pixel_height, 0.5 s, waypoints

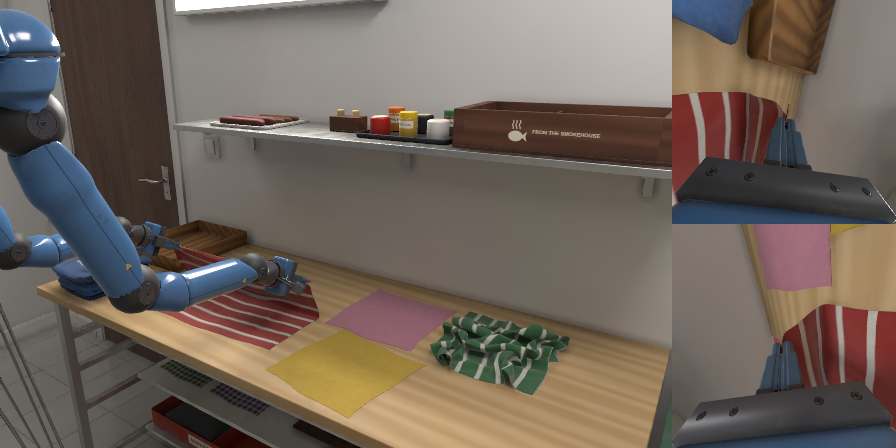R -108 605 1385, 46 49 74, -30 87 -39, 2. L -533 588 1654, 46 50 74, 29 -87 40, 2. Base. Camera 724, -1 30 95, 100 2 0

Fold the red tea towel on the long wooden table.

R288293106493500504498 L157255124494500504502
